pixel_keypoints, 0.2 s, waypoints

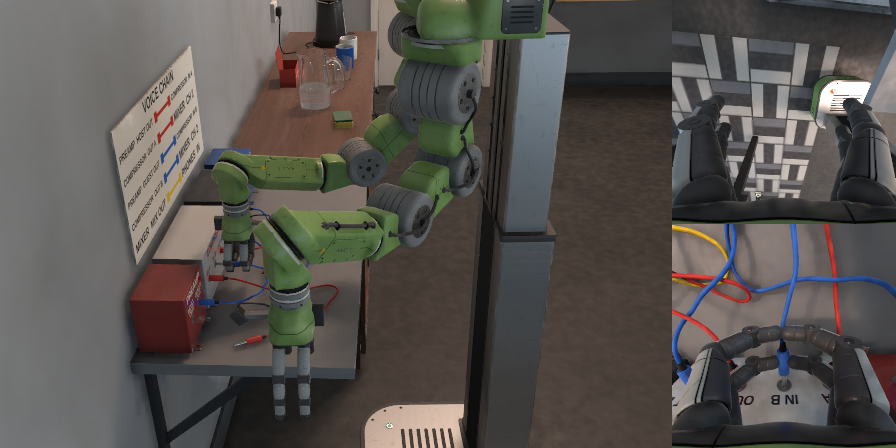R -226 102 1703, 1 87 49, -8 49 -87, 0, tips 19 -8 131, 18 5 131, -18 11 130, -18 -13 130. L -64 241 1123, 3 88 48, 1 -48 88, 126, tips 18 74 147, 18 -74 147, -18 -74 147, -18 74 147. Base. Camera 962, -3 -87 -48

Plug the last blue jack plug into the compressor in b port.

R394496500400557502398566498t500518486i500473478m500474481r500526481 L455634500462682500456775500 B500500500
